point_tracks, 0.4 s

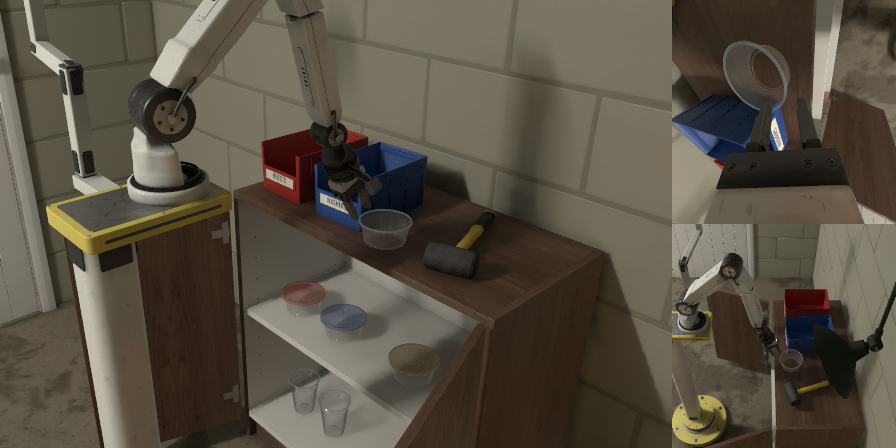R 49 -32 1417, 33 74 58, -68 62 -40, 28. Camera 1477, 1 -90 -43
0: (339.6, 161.2, 1.347)
1: (366.4, 200.4, 1.426)
2: (350.9, 214.7, 1.407)

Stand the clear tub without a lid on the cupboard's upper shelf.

0: (346.9, 179.1, 1.371)
1: (371.9, 217.6, 1.449)
2: (358.9, 229.8, 1.433)
